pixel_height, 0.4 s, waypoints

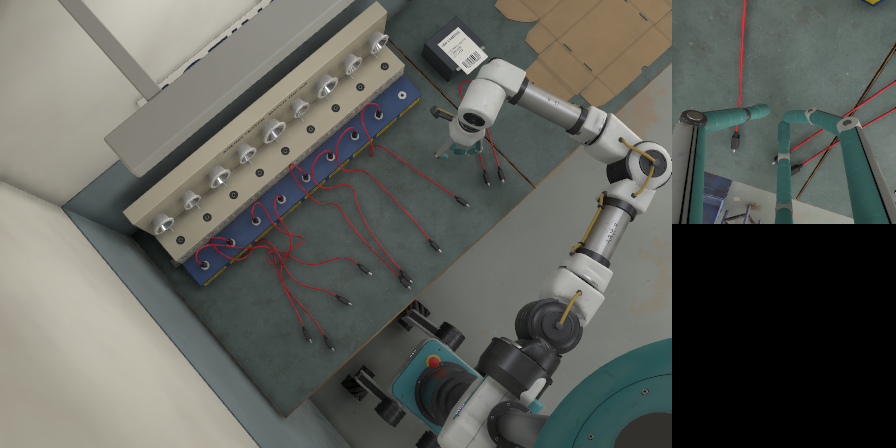R 294 1442 455, 0 100 -2, 82 1 57, 14, tips 0 -26 200, 6 3 199, -6 4 200. Base. Camera 1525, 0 98 18, 100 0 0

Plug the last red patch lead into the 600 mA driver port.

R485169050456530476499t500501499i499500500m501500500 B500500500
